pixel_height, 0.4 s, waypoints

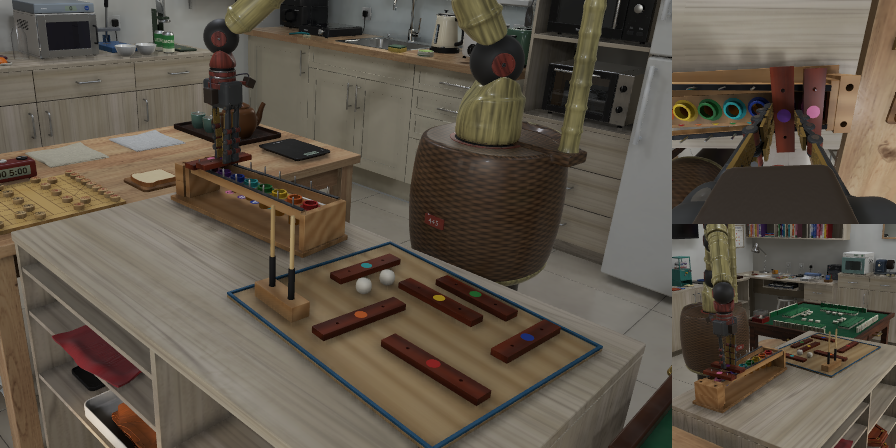R -256 460 1553, 1 100 -1, -75 1 67, 33. Base. Camera 607, 2 38 92, 100 -5 0

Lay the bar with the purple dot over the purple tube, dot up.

R224157134500500500467 B501500500
